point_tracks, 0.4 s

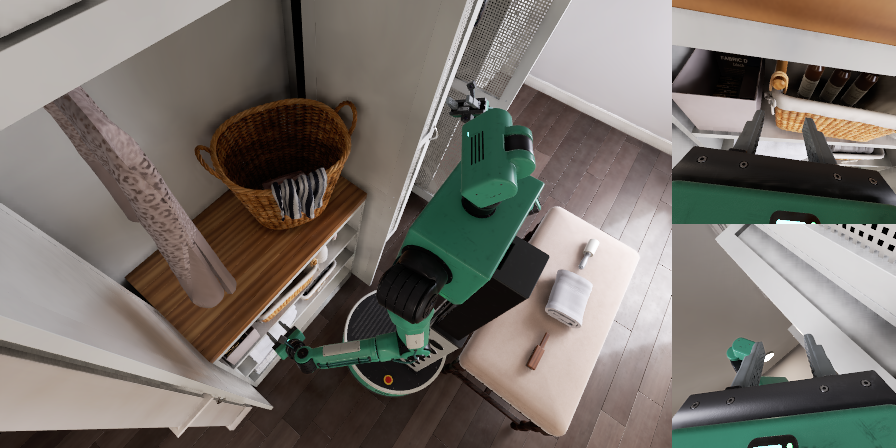R 378 -380 1105, -61 1 -79, -79 -12 61, 50. L -234 408 1390, -64 -29 71, 70 -62 37, 49. Camera 1636, 3 -49 -87
0: (470.1, 108.8, 1.200)
1: (469.4, 98.3, 1.084)
2: (446.8, 100.2, 1.126)
10: (291.6, 345.2, 1.304)
11: (281.2, 322.2, 1.402)
12: (267.8, 335.1, 1.377)

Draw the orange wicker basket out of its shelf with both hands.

0: (467.1, 121.5, 1.232)
1: (462.8, 110.9, 1.119)
2: (441.8, 114.9, 1.166)
10: (291.6, 345.3, 1.304)
11: (281.3, 322.2, 1.402)
12: (267.8, 335.1, 1.377)
